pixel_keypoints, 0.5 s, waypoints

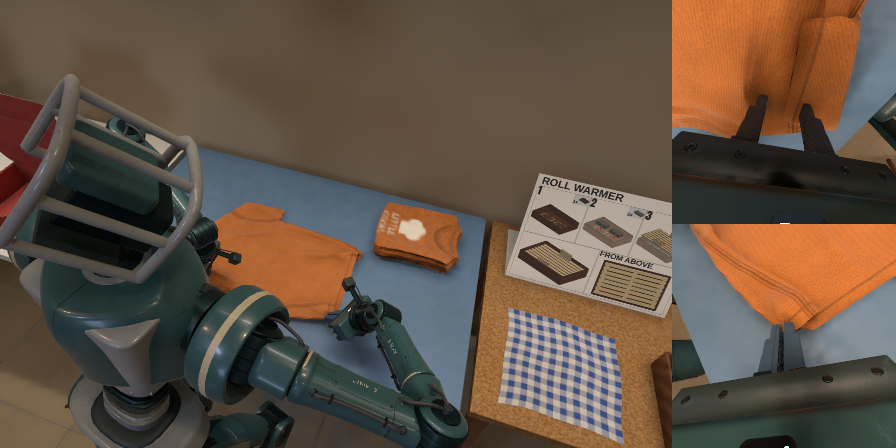R -13 237 1119, -55 18 82, 64 -54 55, 3. L -360 147 1188, -22 60 77, -32 70 -64, 40. Base. Camera 1808, 4 -68 -73

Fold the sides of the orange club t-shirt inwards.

R522638500492640502496634498 L366547506360596507372570506 B500500500
